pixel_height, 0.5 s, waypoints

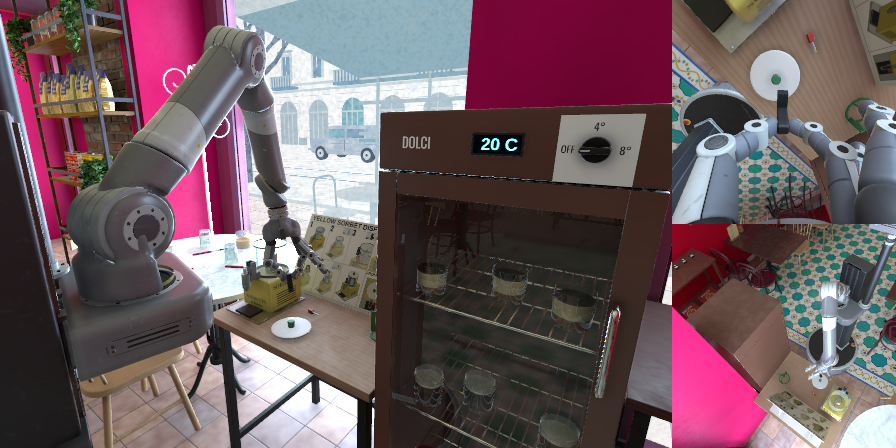R -147 438 1055, 13 99 -5, 97 -12 21, 9, tips 0 -19 175, 30 100 174, 0 14 177, -30 104 173. Base. Camera 639, 0 26 97, 100 1 0

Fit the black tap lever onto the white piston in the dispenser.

R260249249493576503491t500521491i500495502m500468482r500503497 B500500500
